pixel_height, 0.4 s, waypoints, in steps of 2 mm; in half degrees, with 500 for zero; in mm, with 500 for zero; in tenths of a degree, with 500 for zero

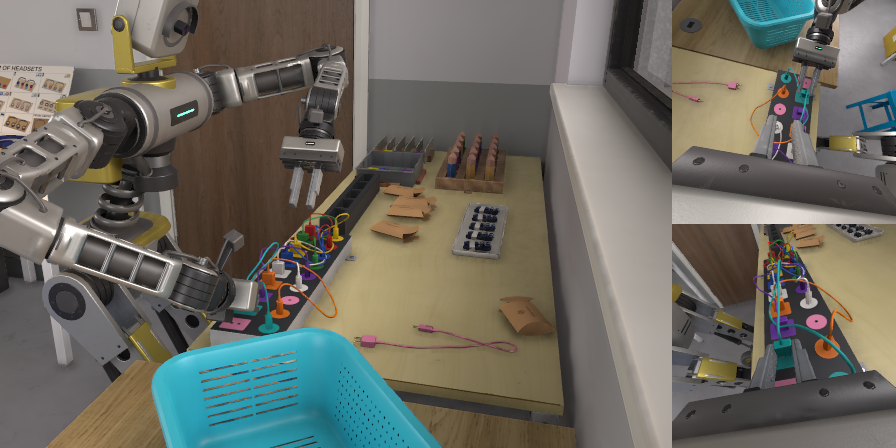R -157 507 1021, 23 50 83, 97 0 -26, 22. L -62 371 1147, -18 74 -64, -97 0 26, 22. Base. Camera 1320, 0 34 94, 100 0 0

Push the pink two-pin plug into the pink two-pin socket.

R244305399499500500478 L301200474 B500500500
